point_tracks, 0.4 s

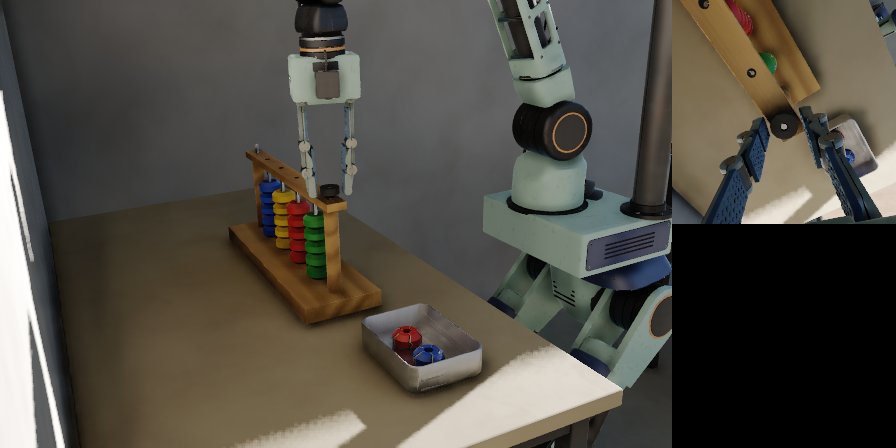R -10 -65 987, 5 94 33, 99 -9 10, 38. Base. Camera 484, -5 -94 -34
0: (324.0, 98.1, 0.946)
1: (308.6, 180.8, 0.983)
2: (347.6, 177.7, 0.990)
base: (0.000, 0.000, 0.000)

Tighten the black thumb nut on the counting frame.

0: (323.8, 98.7, 0.947)
1: (317.1, 184.9, 0.964)
2: (337.8, 174.9, 1.010)
